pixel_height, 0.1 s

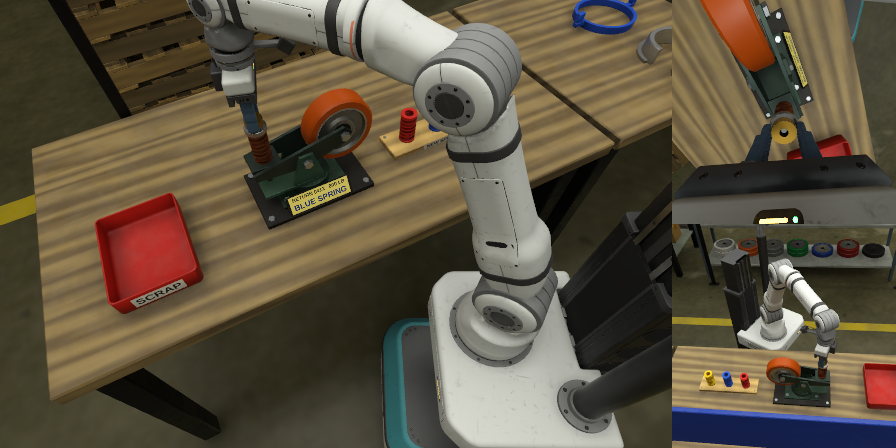R -183 512 601, 0 100 0, 13 0 -99, 35. Base. Camera 741, -5 82 57, 100 6 0

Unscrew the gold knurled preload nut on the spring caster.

R252118229500438500491 B500500500
